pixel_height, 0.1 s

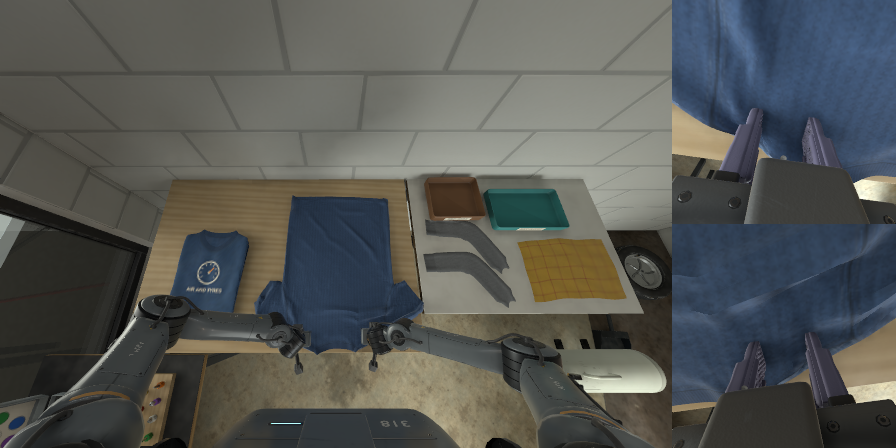R 137 997 -73, 0 100 0, 100 0 0, 40. L -136 997 -80, 0 100 0, 100 0 0, 40. Base. Head 0 69. Camera 1012, 0 93 36, 100 0 0

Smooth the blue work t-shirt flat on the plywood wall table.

R370333014500500500500 L300336014500500500500 B500500500
